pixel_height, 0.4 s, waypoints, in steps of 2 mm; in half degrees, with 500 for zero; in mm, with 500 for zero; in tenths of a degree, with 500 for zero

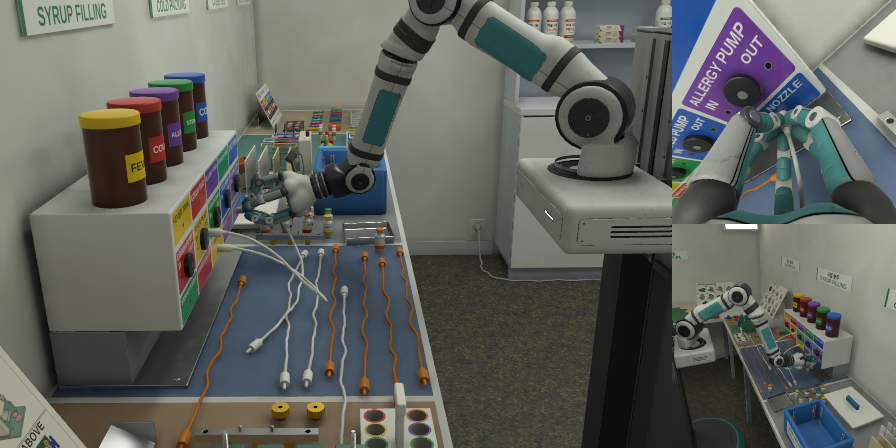R -199 452 1421, -96 29 -3, 29 94 -16, 14, tips 0 -11 145, 14 -5 146, 11 14 146, -10 13 146, -13 -3 146. Base. Camera 1375, -1 33 94, 100 2 0

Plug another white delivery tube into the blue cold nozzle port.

R262200469500500500520t500487501i511497500m505507499r496507501l489496500 B500500500
